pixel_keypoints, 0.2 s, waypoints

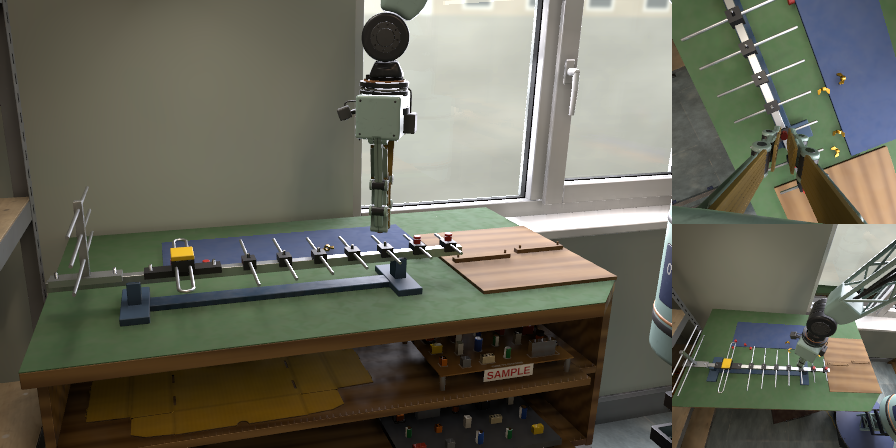R 87 -11 1258, -1 96 29, 25 -28 93, 14. Base. Camera 1293, 0 -96 -29

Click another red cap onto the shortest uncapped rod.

R550410502547502507549498497
